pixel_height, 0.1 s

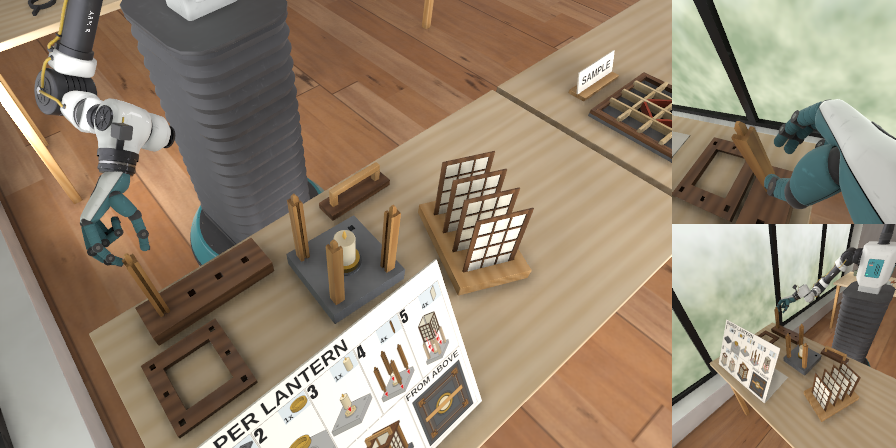R -373 659 462, 45 71 -54, -77 0 -64, 32, tips 15 24 125, 24 70 125, 7 70 125, -10 40 66, -22 39 60. Base. Camera 833, -3 79 61, 100 3 0

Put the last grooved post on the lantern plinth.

R127258168500504499501t500499500i500500500r500500500l500501499 B500500500
